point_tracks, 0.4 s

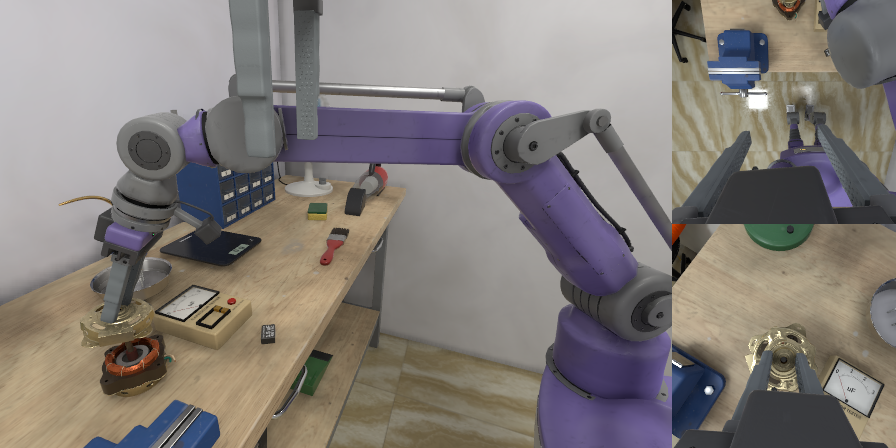R -302 111 453, -42 85 32, -9 -38 92, 27. L -38 -73 255, -2 92 38, 26 -36 89, 80. Camera 411, 1 -92 -38
0: (136.8, 230.4, 0.415)
1: (107.5, 314.5, 0.431)
2: (125.5, 293.6, 0.474)
10: (279.4, -63.3, 0.210)
11: (308.0, 124.0, 0.300)
12: (256.1, 138.5, 0.211)

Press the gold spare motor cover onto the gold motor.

0: (132.9, 250.9, 0.425)
1: (120.6, 328.1, 0.456)
2: (127.7, 318.7, 0.475)
10: (278.9, -62.8, 0.210)
11: (307.7, 124.2, 0.300)
12: (255.7, 138.8, 0.211)
